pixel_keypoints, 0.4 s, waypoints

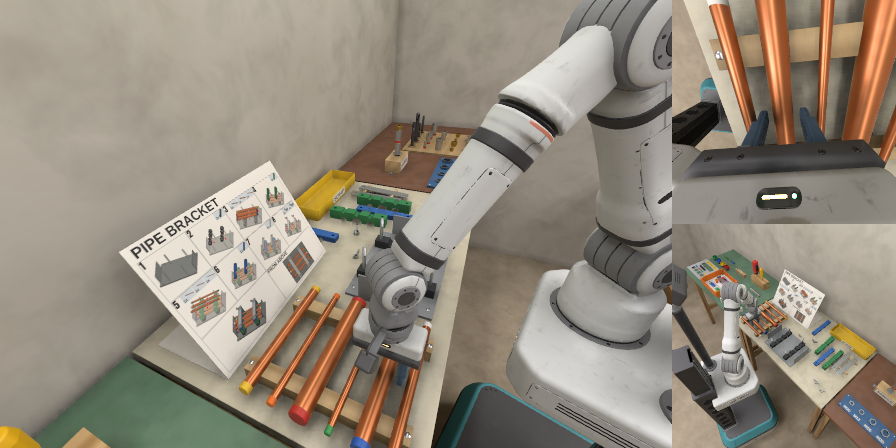R 90 265 552, 3 84 54, -90 -21 38, 45. Base. Camera 558, -4 -84 -54

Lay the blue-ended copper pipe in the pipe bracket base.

R553652500554720515543714485 B500500500
